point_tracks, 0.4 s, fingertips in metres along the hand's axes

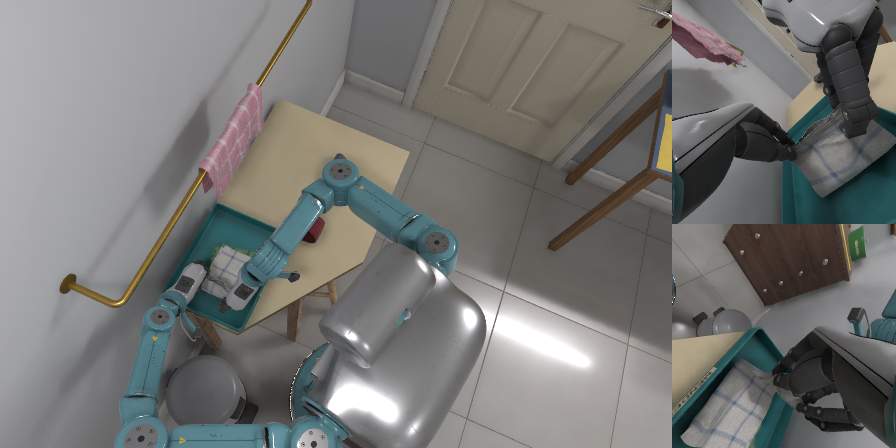R -257 174 1318, -33 -1 94, -53 83 -17, 9, tips 12 42 124, 20 51 126, 4 80 125. L -348 134 1327, -1 0 100, -36 93 0, 0, tips 16 -43 126, 22 -55 126, 3 -50 126. Base. Camera 2213, 10 -40 -91
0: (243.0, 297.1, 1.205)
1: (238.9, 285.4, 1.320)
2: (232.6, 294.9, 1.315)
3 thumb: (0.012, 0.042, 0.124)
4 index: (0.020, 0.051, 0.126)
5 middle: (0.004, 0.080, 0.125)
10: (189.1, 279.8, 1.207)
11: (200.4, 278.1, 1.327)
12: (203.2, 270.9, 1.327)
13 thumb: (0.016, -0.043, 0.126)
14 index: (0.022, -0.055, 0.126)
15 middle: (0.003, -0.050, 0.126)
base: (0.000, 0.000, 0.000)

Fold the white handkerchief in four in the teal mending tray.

0: (251.9, 282.6, 1.224)
1: (243.3, 277.8, 1.338)
2: (239.1, 284.3, 1.332)
3 thumb: (0.016, 0.053, 0.120)
4 index: (0.020, 0.042, 0.122)
5 middle: (0.004, 0.080, 0.124)
10: (200.9, 260.5, 1.227)
11: (206.3, 268.7, 1.342)
12: (209.4, 261.6, 1.346)
13 thumb: (0.016, -0.058, 0.121)
14 index: (0.020, -0.044, 0.123)
15 middle: (0.004, -0.046, 0.124)
